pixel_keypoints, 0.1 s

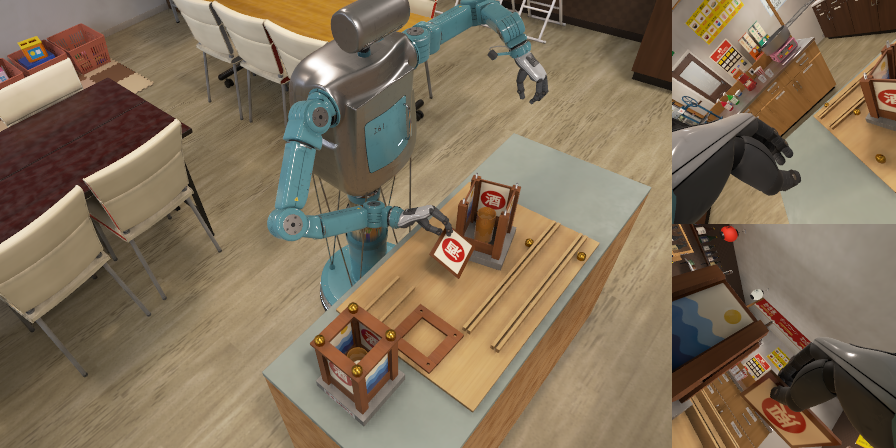R 321 24 1474, 79 62 1, 45 -56 -70, 0, tips 16 40 124, 20 55 125, 5 54 125. L 605 -399 1601, 9 68 72, -73 -45 52, 20, tips 15 -29 124, 21 -64 125, 4 -65 126. Base. Camera 2101, -10 -68 -73

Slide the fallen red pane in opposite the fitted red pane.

R573474506605515502609508503t502515494i500488495m500496498 L697258500683306502696314498i500500500m500500500
